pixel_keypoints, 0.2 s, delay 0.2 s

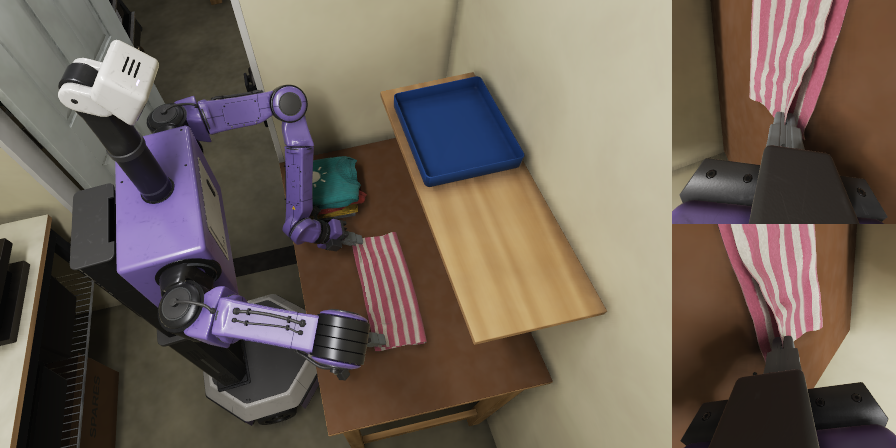R 117 312 1205, 81 19 56, 57 -52 -64, 2. L 66 50 1372, 81 19 56, -57 51 64, 2. Base. Camera 1223, -8 -52 -85

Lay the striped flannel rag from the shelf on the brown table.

R505668500537675502545668497 L486513499515528502523519497 B500500500
